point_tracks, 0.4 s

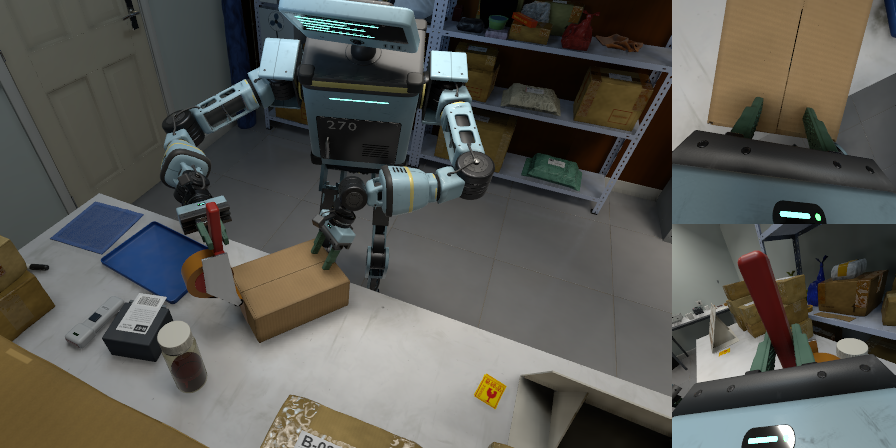R -258 36 935, 48 60 -64, -88 29 -38, 23. L -40 91 1167, -40 80 45, -48 -60 64, 57. Base. Camera 1729, 2 -74 -67
0: (200.6, 207.9, 1.012)
1: (225.8, 236.7, 0.943)
2: (206.4, 242.8, 0.927)
10: (337.8, 220.9, 1.113)
11: (313.8, 247.5, 1.192)
12: (326.8, 265.8, 1.142)
base: (0.000, 0.000, 0.000)

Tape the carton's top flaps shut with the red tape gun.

0: (208.6, 201.6, 1.011)
1: (229.5, 231.5, 0.938)
2: (220.5, 234.2, 0.930)
10: (338.3, 222.7, 1.116)
11: (314.5, 249.2, 1.194)
12: (327.4, 267.4, 1.145)
